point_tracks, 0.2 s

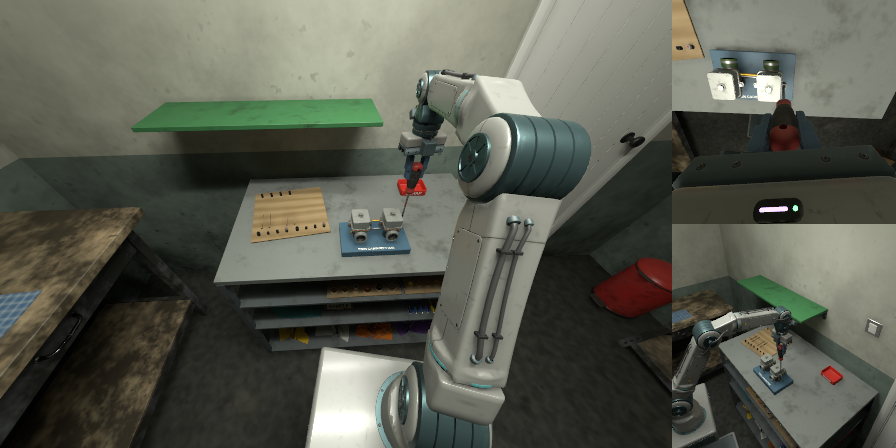R 233 -149 669, 1 73 68, 98 -13 13, 31. Camera 672, 0 -69 -72
0: (423.3, 132.5, 0.588)
1: (404.8, 173.9, 0.666)
2: (420.8, 172.2, 0.673)

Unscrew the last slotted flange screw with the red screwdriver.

0: (423.4, 134.2, 0.590)
1: (406.0, 174.9, 0.669)
2: (419.6, 173.8, 0.674)
